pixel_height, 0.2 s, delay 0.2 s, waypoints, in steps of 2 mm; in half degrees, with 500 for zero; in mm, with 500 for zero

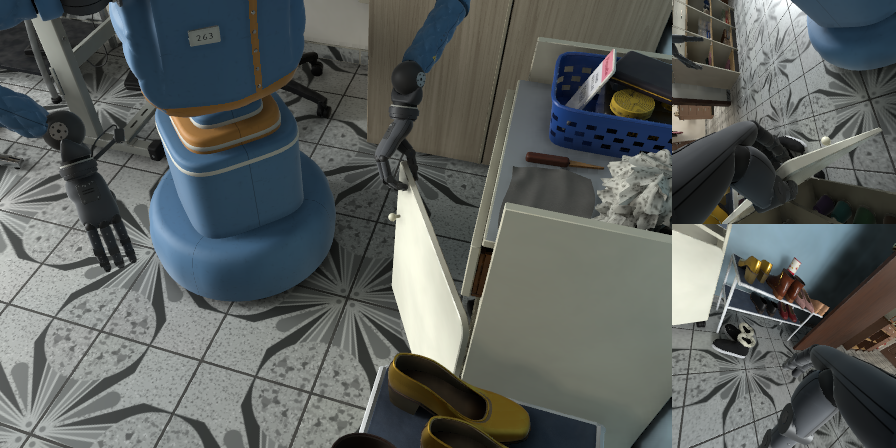R -440 866 772, 0 100 0, 45 0 -89, 96, tips 17 -13 122, 29 106 123, 6 107 125, -18 107 121. L 133 939 998, 47 79 -40, 86 -30 42, 18, tips 17 -30 123, 25 -64 124, 6 -64 125, -14 -64 121. Camera 1477, -2 73 68, 100 3 0

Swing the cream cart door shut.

R117237305 L443176269502517493499t499500500i500501500m500501499r500500500
